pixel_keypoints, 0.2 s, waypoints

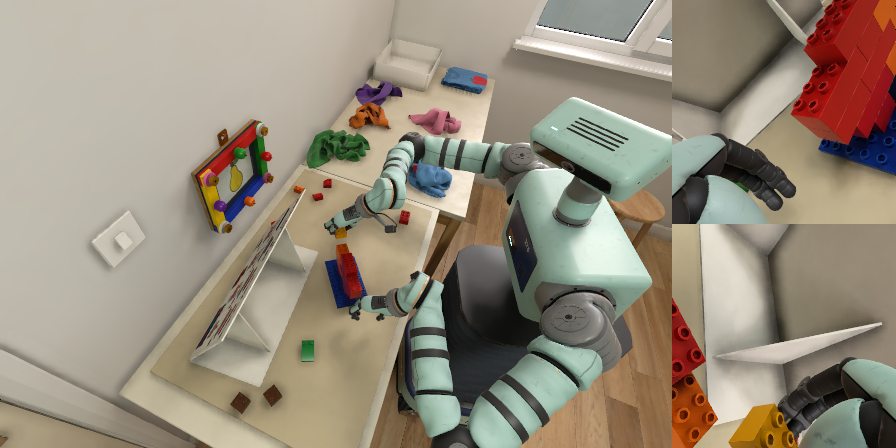R 12 15 939, -16 35 92, -96 17 -23, 26, tips 13 21 104, 18 59 105, 3 60 105. L 84 240 852, -6 65 76, 99 15 -5, 42, tips 13 -12 104, 18 -66 105, 3 -67 105. Base. Camera 868, 6 -65 -76

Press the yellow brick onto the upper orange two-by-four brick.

R515498477513519477501522482t502519494i499486497m500493498 L538602500542638500520632500t500500500m500500500 B500500500
